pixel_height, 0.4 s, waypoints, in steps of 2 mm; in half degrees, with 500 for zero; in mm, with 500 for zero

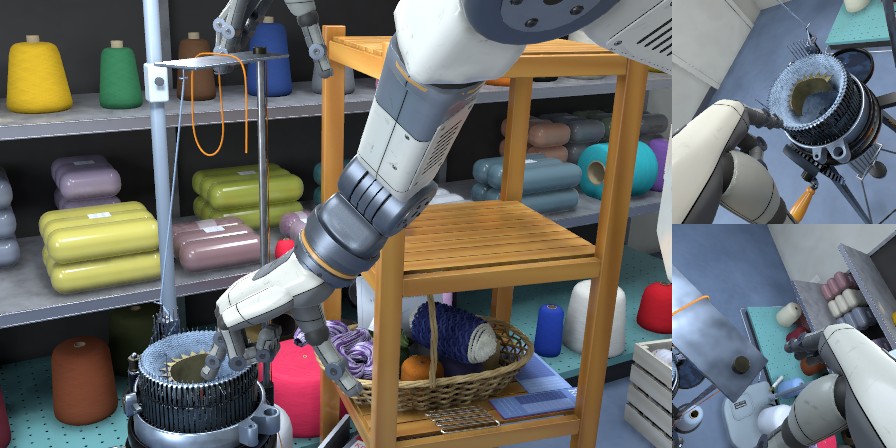R -67 94 824, 0 100 0, -95 0 31, 96, tips 15 -12 123, 21 106 124, 4 106 125, -13 107 122, -28 104 102. L -57 351 605, -1 100 1, 97 1 -23, 89, tips 13 31 114, 21 -106 124, 5 -40 64, -10 -37 59, -21 -37 55. Camera 1188, 0 32 95, 100 -1 0

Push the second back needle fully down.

R272064547 L268373421500500500499t500500500i500501500m500500500r500500500l500499499
